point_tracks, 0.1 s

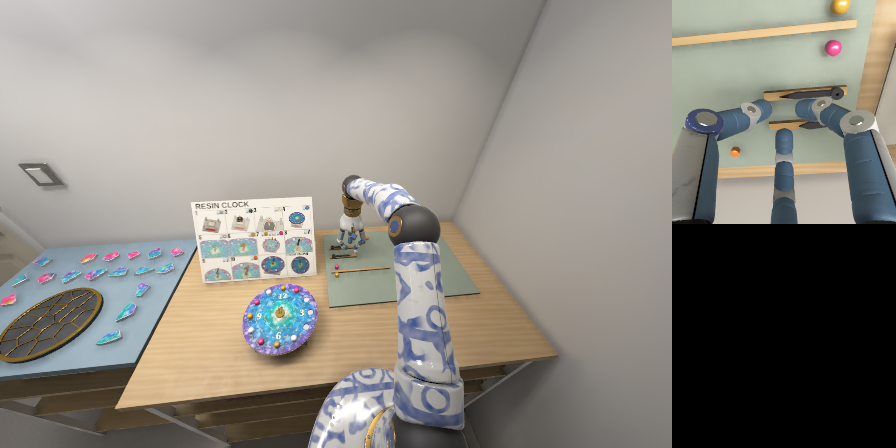R 57 79 873, 0 79 61, -87 -29 39, 26, tips 0 -21 146, 18 10 147, -18 11 147. Base. Camera 704, 0 -77 -64
0: (351.0, 218.5, 0.800)
1: (355.1, 245.2, 0.864)
2: (344.5, 241.4, 0.882)
3: (0.000, -0.021, 0.146)
4: (0.018, 0.010, 0.147)
5: (-0.018, 0.011, 0.147)
base: (0.000, 0.000, 0.000)

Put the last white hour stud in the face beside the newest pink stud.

0: (356.3, 219.2, 0.825)
1: (358.9, 245.4, 0.889)
2: (350.2, 239.9, 0.913)
3: (0.000, -0.020, 0.146)
5: (-0.017, 0.010, 0.147)
